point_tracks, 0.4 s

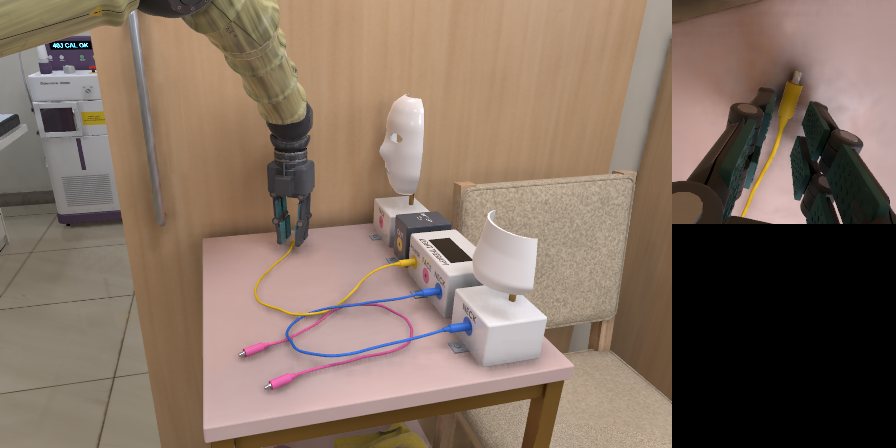R -87 17 1027, -1 92 38, 96 11 -24, 24. Base. Camera 1253, 1 -92 -39
0: (290.3, 174.4, 0.981)
1: (281.3, 230.3, 1.033)
2: (302.0, 232.8, 1.022)
base: (0.000, 0.000, 0.000)

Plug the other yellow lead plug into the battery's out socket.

0: (289.9, 183.5, 0.988)
1: (281.1, 238.5, 1.040)
2: (301.7, 241.1, 1.029)
